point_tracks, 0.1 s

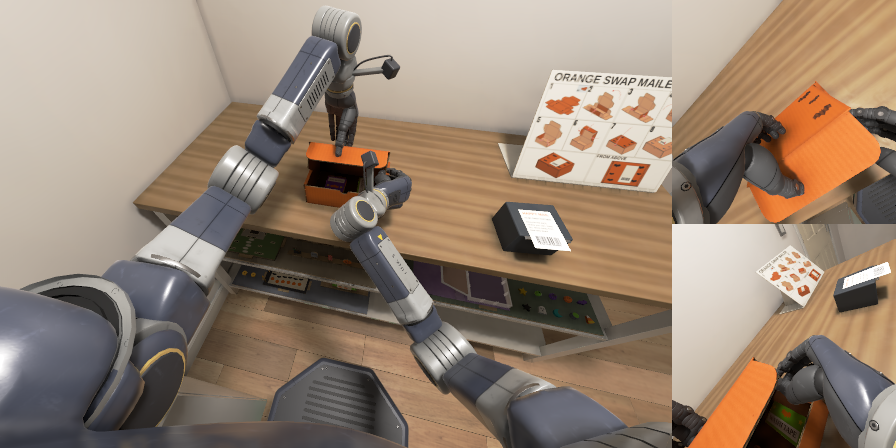R 131 -130 621, -7 -52 85, 100 -1 8, 0, tips 16 39 124, 22 52 125, 3 51 125, -11 42 119, -27 47 109. L 19 -193 607, -12 88 46, -25 42 -87, 80, tips 15 1 125, 21 -94 125, 4 -94 125, -13 -95 121, -27 -93 108. Base. Head 12 53. Camera 539, 0 -60 -80
0: (399.5, 191.8, 0.519)
1: (381.8, 172.8, 0.620)
2: (389.3, 172.9, 0.622)
3: (0.016, 0.039, 0.124)
4: (0.022, 0.052, 0.125)
5: (0.003, 0.051, 0.125)
6: (-0.011, 0.042, 0.119)
7: (-0.027, 0.047, 0.109)
10: (349.7, 93.6, 0.552)
11: (337.8, 150.2, 0.564)
12: (346.7, 144.3, 0.651)
13: (0.015, 0.001, 0.125)
14: (0.021, -0.094, 0.125)
15: (0.004, -0.094, 0.125)
16: (-0.013, -0.095, 0.121)
17: (-0.027, -0.093, 0.108)
base: (0.000, 0.000, 0.000)
head: (0.202, 0.921)

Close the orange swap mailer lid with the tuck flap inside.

0: (399.5, 191.7, 0.520)
1: (381.5, 172.8, 0.621)
2: (389.2, 172.8, 0.623)
3: (0.016, 0.038, 0.124)
4: (0.022, 0.053, 0.125)
5: (0.003, 0.052, 0.125)
6: (-0.011, 0.043, 0.120)
7: (-0.027, 0.048, 0.109)
10: (349.7, 93.8, 0.552)
11: (337.8, 150.3, 0.564)
12: (346.6, 144.4, 0.651)
17: (-0.027, -0.095, 0.107)
